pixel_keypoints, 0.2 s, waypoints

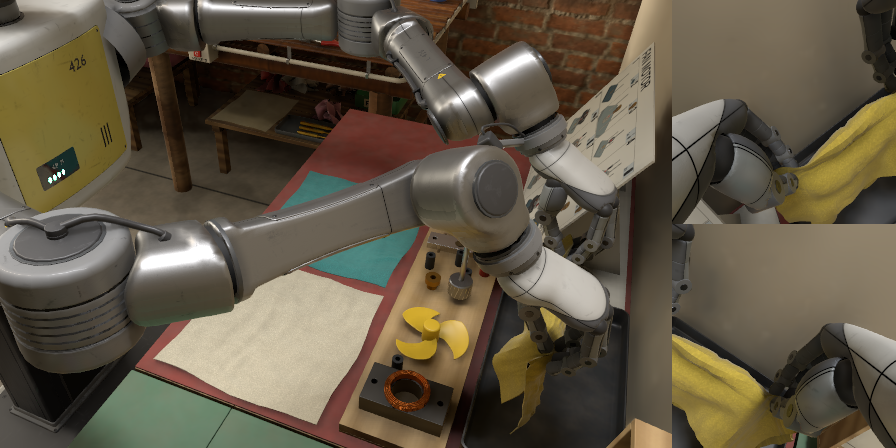R 236 134 656, 5 75 66, 94 20 -29, 0, tips 18 46 132, 25 61 135, 6 61 135, -11 56 131. L 297 37 777, 0 82 58, -87 -28 40, 0, tips 18 -45 132, 25 -61 135, 7 -63 134, -11 -58 131. Base. Camera 677, 1 -78 -63

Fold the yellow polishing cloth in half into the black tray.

R736559494702671495722678495t501514494i498488495m500493497r500500500 L748416496719533495731539498t501486494i498511496m500505498r500501500
